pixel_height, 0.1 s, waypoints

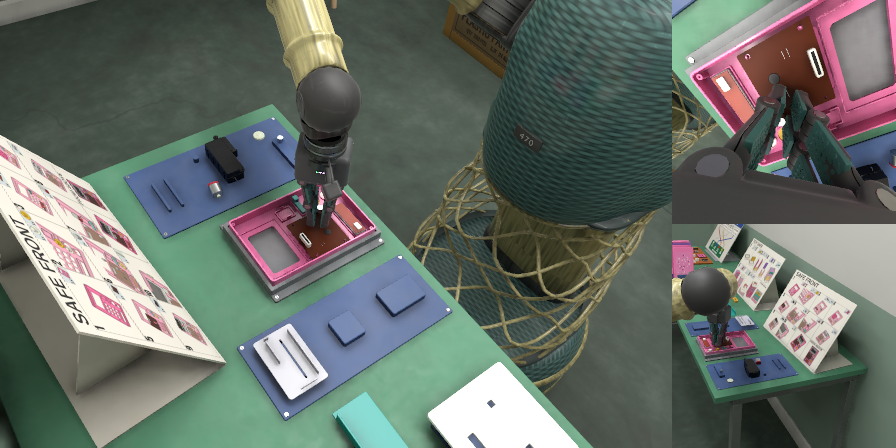R 37 761 640, 1 100 1, -99 1 13, 9. Camera 799, 7 78 62, 100 -8 0

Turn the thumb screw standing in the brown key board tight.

R317209037500525500491
